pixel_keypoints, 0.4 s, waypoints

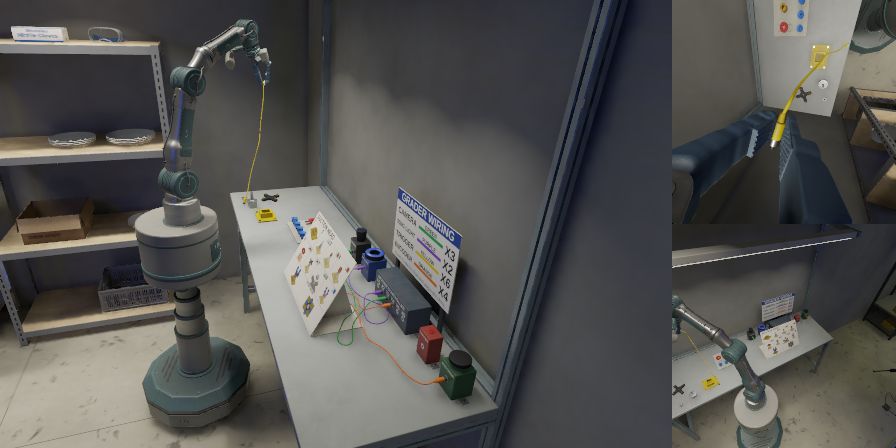R -345 -665 2013, 17 73 66, -98 19 5, 11. Base. Camera 957, 3 -90 -43

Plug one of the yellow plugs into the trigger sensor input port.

R411252489421289489417289490 B500500500
